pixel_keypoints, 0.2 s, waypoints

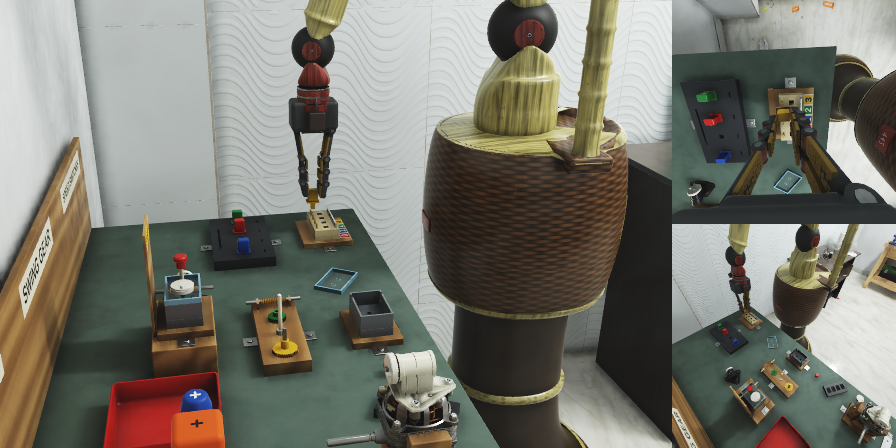R -46 -77 1501, -1 93 37, 98 -7 19, 20. Camera 605, 0 -92 -38

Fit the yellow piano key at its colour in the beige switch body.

R482362509478446511488445508
